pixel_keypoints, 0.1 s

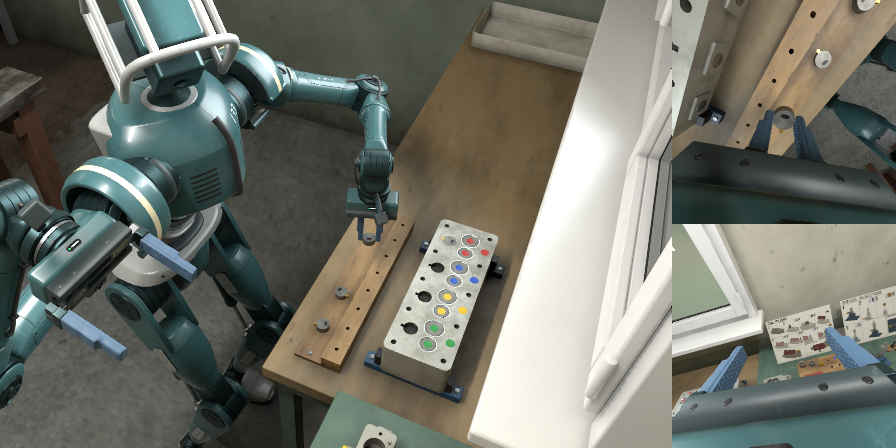R -203 93 679, 85 52 -10, -47 64 -61, 110. L 76 24 1398, -2 70 71, -100 -8 4, 29. Base. Camera 1142, 2 -70 -71

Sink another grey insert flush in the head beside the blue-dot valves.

R231538500 L550456484537516482554513489 B500500500
